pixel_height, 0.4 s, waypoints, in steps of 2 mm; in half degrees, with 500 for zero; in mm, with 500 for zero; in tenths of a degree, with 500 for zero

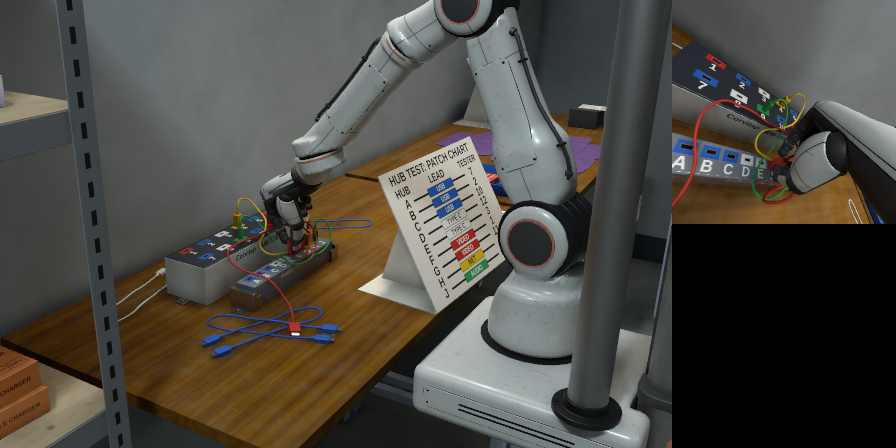R -95 594 1463, 11 97 23, -59 -12 80, 7, tips 22 46 177, 22 86 178, 9 62 105, -14 57 94, -30 56 84. Base. Camera 1560, 0 36 93, 100 -1 0

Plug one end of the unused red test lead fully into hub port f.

R289238483500500500500t500500500i500501500m500500500r500500500l500500500 B500500500
